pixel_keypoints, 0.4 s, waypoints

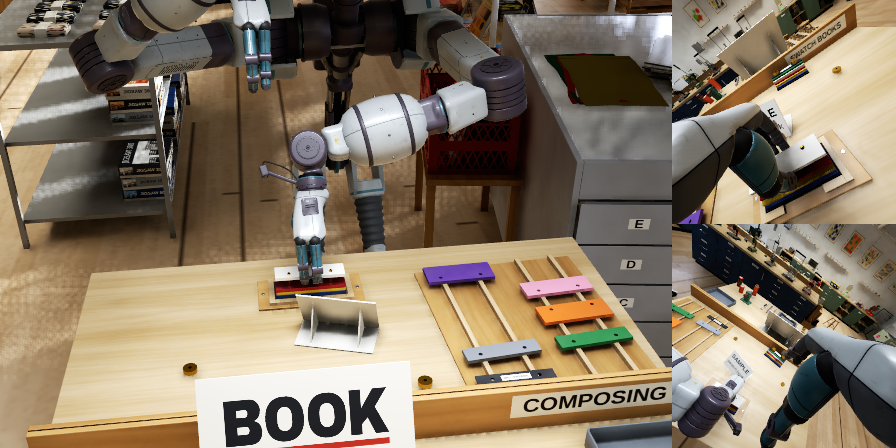R -152 -301 1571, 2 86 50, 16 49 -85, 119, tips 21 -14 152, 30 130 154, 6 130 155. L -61 96 1733, 2 87 50, -13 -50 86, 37, tips 22 -28 153, 30 -85 155, 6 -86 154. Base. Camera 1022, -2 -86 -50

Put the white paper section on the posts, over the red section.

L469500503469564499472579507t501487498i500509498m500504499 B500500500
